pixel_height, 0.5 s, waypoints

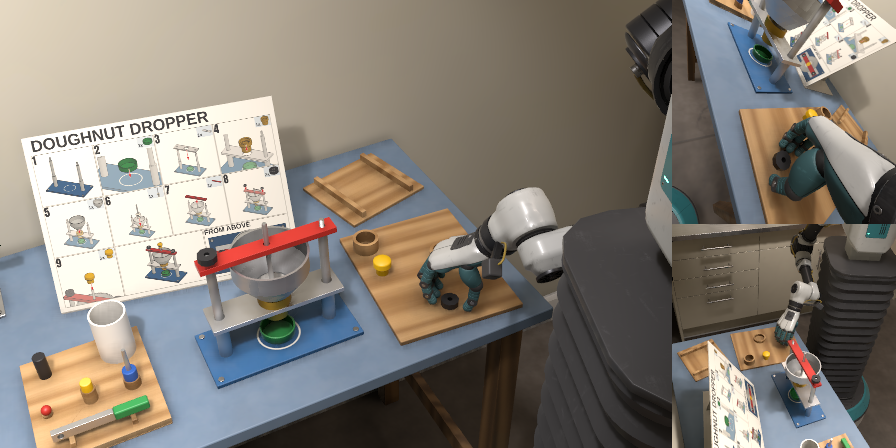R 135 973 987, 0 100 0, -90 0 43, 42, tips 15 18 124, 21 75 125, 4 75 125, -13 76 121, -27 78 109. Base. Camera 1000, -3 63 78, 100 5 0

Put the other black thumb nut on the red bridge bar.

R449299027500500500485t500507500i500492500m500490500r500490500l500493500 B500500500
